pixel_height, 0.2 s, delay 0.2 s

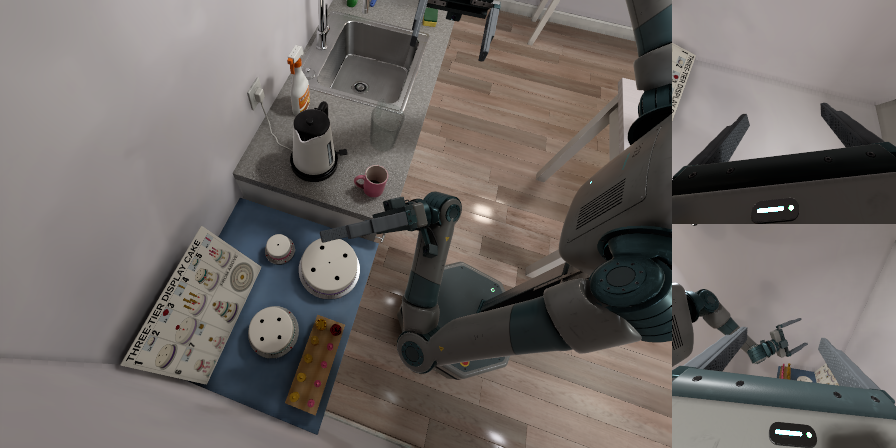R 235 441 600, -28 11 -95, -96 0 28, 128. L 17 591 253, -90 -25 -35, 36 -88 -30, 128. Base. Camera 1196, 2 91 42, 100 -2 0

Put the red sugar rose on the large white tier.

R448044755500500500500 L323259464436505441500 B500500500
